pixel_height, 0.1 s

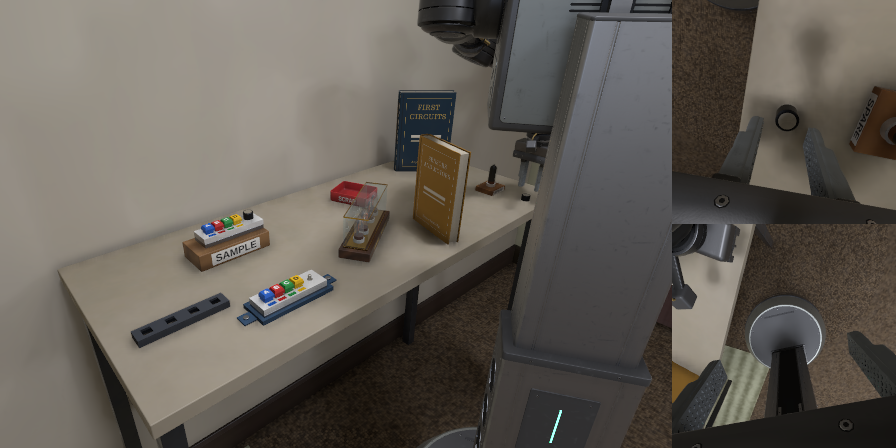R 600 258 1036, 0 100 0, 96 0 -28, 110. L 551 493 1197, 0 100 -1, -66 0 76, 38. Camera 541, 0 46 89, 100 0 0

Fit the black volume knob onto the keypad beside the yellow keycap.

R597115283 L528184046500500500500
